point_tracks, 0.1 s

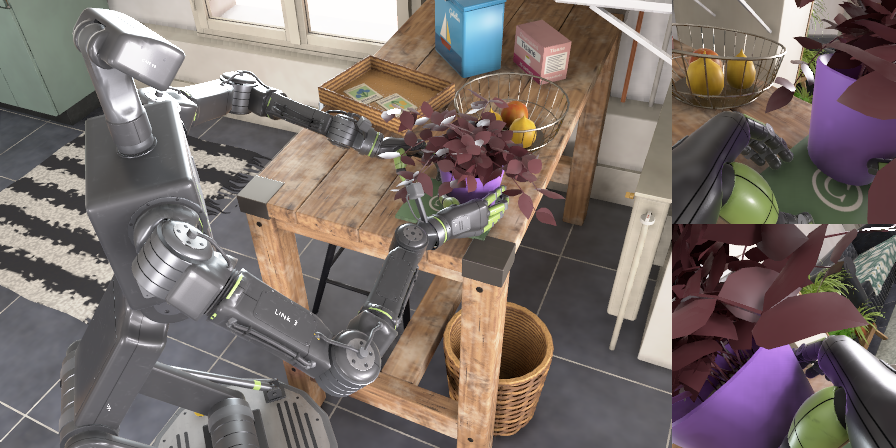R 285 -65 1383, 26 -46 85, 95 -2 -30, 96, tips 15 -16 121, 21 109 123, 4 109 123, -12 104 121, -28 103 103. L 209 -98 1486, 52 85 -6, -84 50 -19, 52, tips 16 -7 124, 21 -73 126, 4 -74 126, -12 -87 122, -34 -116 93. Camera 949, -10 -75 -66
0: (466.1, 217.9, 1.281)
1: (443.4, 192.6, 1.400)
2: (499.7, 190.8, 1.366)
3: (0.015, -0.016, 0.121)
4: (0.021, 0.109, 0.123)
5: (0.004, 0.109, 0.123)
6: (-0.012, 0.104, 0.121)
7: (-0.028, 0.103, 0.103)
10: (399.7, 134.7, 1.494)
11: (414.9, 187.4, 1.479)
12: (440.9, 171.8, 1.493)
13: (0.016, -0.007, 0.124)
14: (0.021, -0.073, 0.126)
15: (0.004, -0.074, 0.126)
16: (-0.012, -0.087, 0.122)
17: (-0.034, -0.116, 0.093)

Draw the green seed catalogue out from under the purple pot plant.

0: (466.2, 217.9, 1.281)
1: (443.9, 192.7, 1.400)
2: (499.5, 190.8, 1.366)
3: (0.013, -0.010, 0.122)
4: (0.021, 0.104, 0.125)
6: (-0.012, 0.105, 0.121)
10: (399.7, 136.0, 1.496)
11: (414.5, 189.0, 1.482)
12: (441.4, 172.6, 1.496)
13: (0.006, -0.004, 0.124)
14: (0.021, -0.074, 0.126)
15: (0.004, -0.075, 0.126)
16: (-0.012, -0.088, 0.122)
17: (-0.034, -0.118, 0.092)
